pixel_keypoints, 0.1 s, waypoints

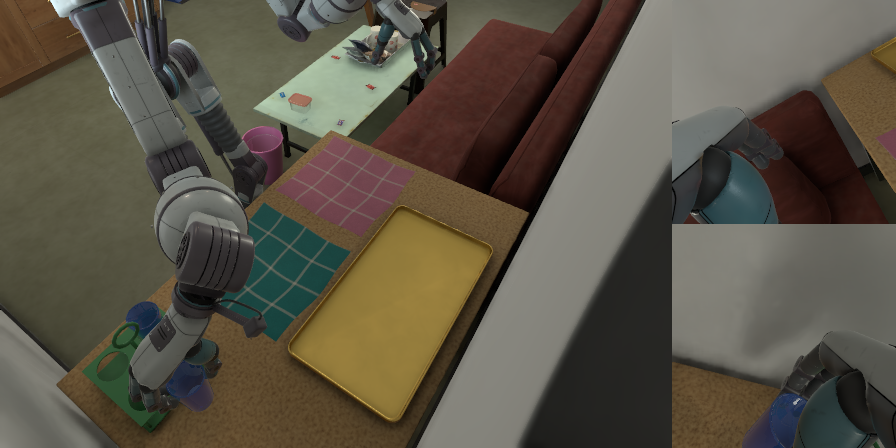R -234 253 675, 3 64 77, -81 46 -36, 48, tips 21 22 153, 30 90 154, 6 89 154. L 171 -427 1146, 2 64 77, -89 -34 31, 119, tips 21 14 152, 30 -130 154, 6 -130 154. Base. Camera 811, -2 -64 -77

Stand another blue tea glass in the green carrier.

R283684509331721499296741516t501512499i500492498m500496499 L567195500 B500500500
